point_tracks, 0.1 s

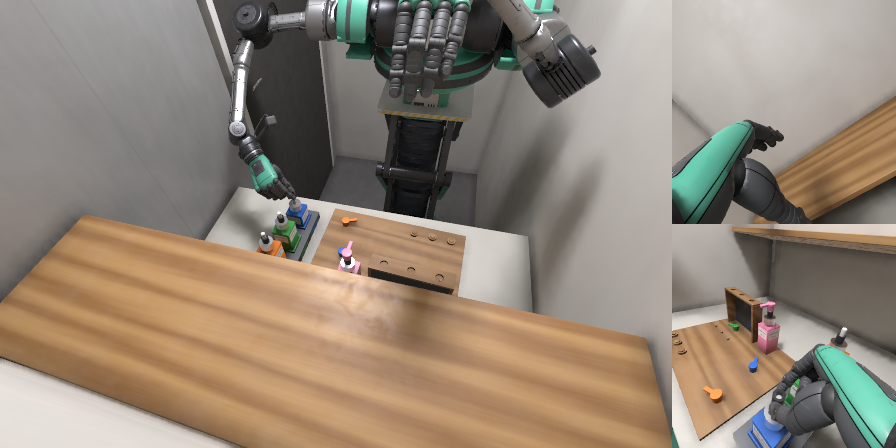R -130 -87 971, 59 53 62, 17 66 -73, 6, tips 17 31 124, 16 60 126, 7 44 68, -10 42 60, -22 41 54. L 88 -172 420, -7 92 40, 28 -36 89, 96, tips 15 12 123, 21 -106 124, 4 -106 125, -13 -107 122, -28 -104 102. Base. Camera 855, -8 -62 -78
0: (260.1, 166.8, 0.897)
1: (289.7, 190.3, 0.980)
2: (290.4, 195.5, 0.962)
3: (0.017, 0.031, 0.124)
4: (0.016, 0.060, 0.126)
5: (0.007, 0.044, 0.068)
6: (-0.010, 0.042, 0.060)
7: (-0.022, 0.041, 0.054)
10: (422.1, -30.5, 0.372)
11: (409.1, 85.9, 0.471)
12: (400.3, 85.9, 0.368)
13: (0.015, 0.012, 0.123)
14: (0.021, -0.106, 0.124)
15: (0.004, -0.106, 0.125)
16: (-0.013, -0.107, 0.122)
17: (-0.028, -0.104, 0.102)
base: (0.000, 0.000, 0.000)

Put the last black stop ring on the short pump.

0: (261.3, 170.5, 0.908)
1: (290.6, 194.0, 0.989)
2: (291.1, 198.1, 0.974)
3: (0.017, 0.036, 0.123)
4: (0.017, 0.055, 0.125)
5: (0.007, 0.044, 0.067)
7: (-0.021, 0.041, 0.054)
10: (422.0, -30.3, 0.372)
11: (409.0, 86.1, 0.471)
12: (400.2, 86.1, 0.368)
